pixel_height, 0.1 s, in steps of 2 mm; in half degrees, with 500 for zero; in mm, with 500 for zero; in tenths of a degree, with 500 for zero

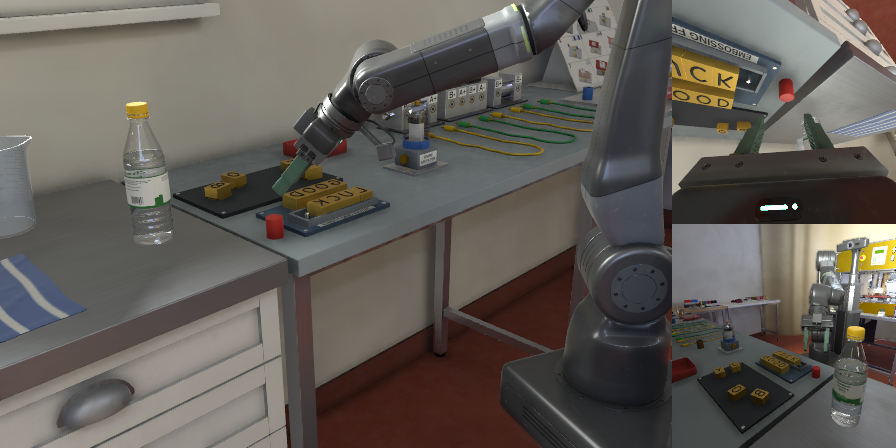R -83 319 1020, -62 77 17, -26 0 -97, 56. Base. Camera 1274, -1 36 93, 100 3 0

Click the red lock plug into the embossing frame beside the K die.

R287180477500489500500
